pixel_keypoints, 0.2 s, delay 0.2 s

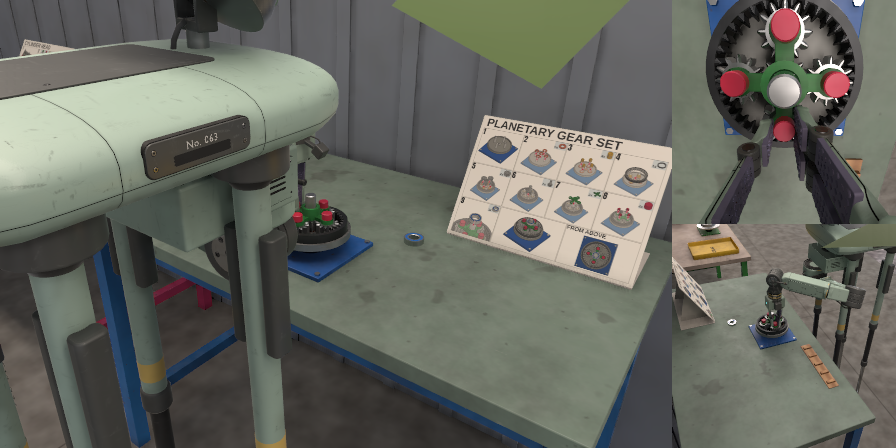R -89 -54 1228, -1 90 44, -60 35 -72, 20. Base. Camera 600, 1 -90 -44

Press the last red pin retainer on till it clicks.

R457382500466456505449467496 B500500500
